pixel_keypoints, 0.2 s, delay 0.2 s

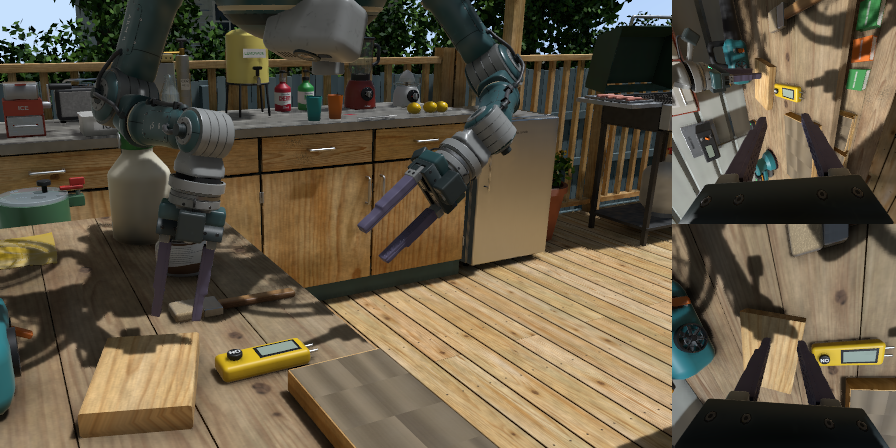R -205 109 845, -19 97 17, 96 15 22, 39. L 58 21 892, -71 68 -19, 50 68 53, 51. Camera 431, 1 -96 -29

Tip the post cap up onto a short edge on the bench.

R350496433328637442343637439 L544447502488542483481528513
